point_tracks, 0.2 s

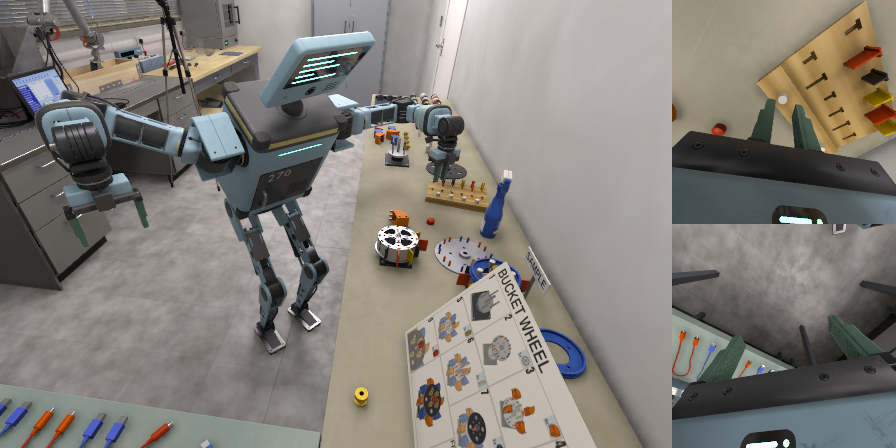R -498 15 775, -3 82 56, 77 -34 54, 110. L 411 -183 1360, -3 83 56, 91 -20 35, 24. Base. Camera 708, 3 -82 -57
0: (95.3, 182.4, 0.707)
1: (80.8, 240.3, 0.740)
2: (145.3, 220.2, 0.810)
10: (444.9, 148.2, 1.293)
11: (443.0, 176.1, 1.368)
12: (434.1, 177.8, 1.353)
base: (0.000, 0.000, 0.000)

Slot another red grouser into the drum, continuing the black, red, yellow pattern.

10: (448.7, 144.0, 1.333)
11: (447.4, 172.0, 1.402)
12: (437.0, 172.1, 1.398)
